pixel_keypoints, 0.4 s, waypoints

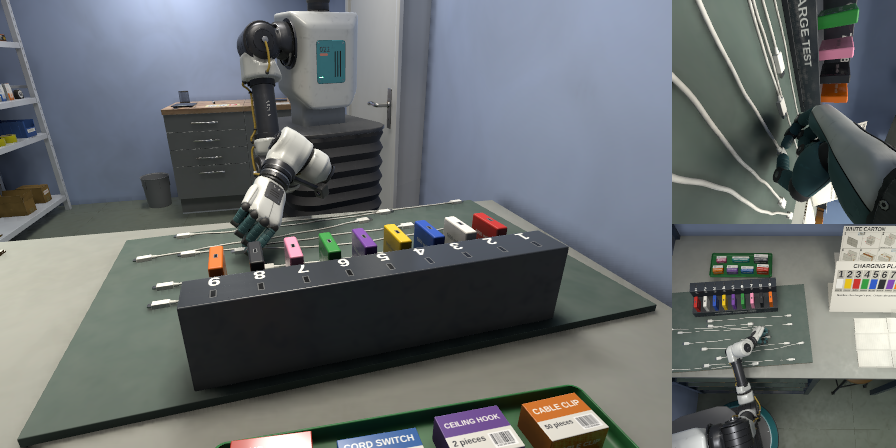R -172 50 719, -61 78 13, 28 36 -89, 1, tips 17 35 107, 19 57 109, 6 45 63, -10 43 56, -22 42 51. Base. Camera 347, -2 -92 -39

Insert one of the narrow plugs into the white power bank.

R445446485408524485409529491t503515491i503486491m500500499r500501499l500500499 B500500500
